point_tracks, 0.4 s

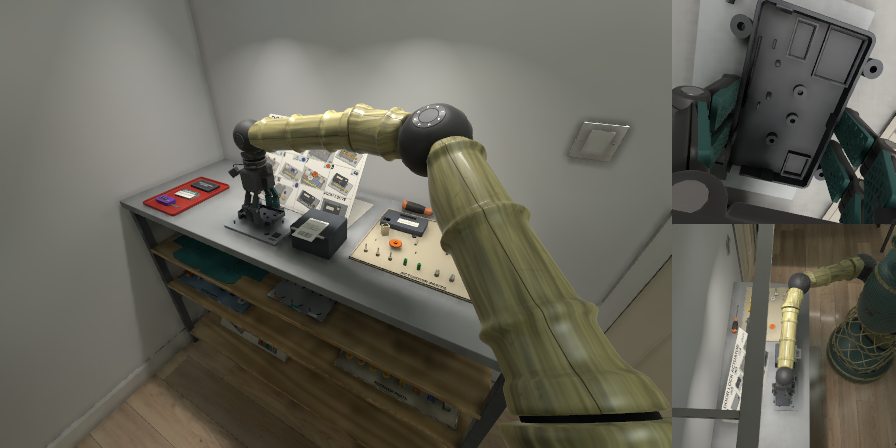R -223 -39 861, 1 83 56, 49 -49 72, 75. Base. Camera 490, 0 -83 -55
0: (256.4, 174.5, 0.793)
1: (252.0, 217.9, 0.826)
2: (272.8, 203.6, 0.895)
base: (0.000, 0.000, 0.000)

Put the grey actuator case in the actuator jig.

0: (252.5, 179.3, 0.780)
1: (249.4, 222.2, 0.819)
2: (268.6, 208.6, 0.880)
